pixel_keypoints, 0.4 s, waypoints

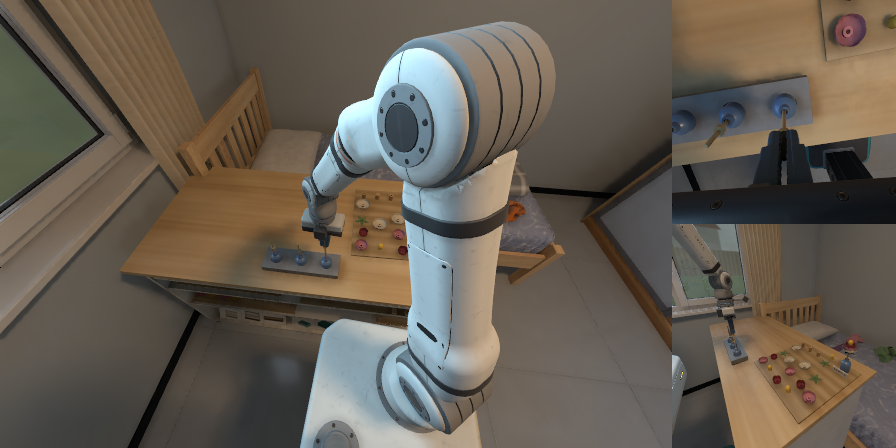R -34 55 706, 0 61 79, 98 16 -12, 5. Base. Camera 757, 0 -61 -79

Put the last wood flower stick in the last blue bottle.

R486494521486529517491530519 B500500500
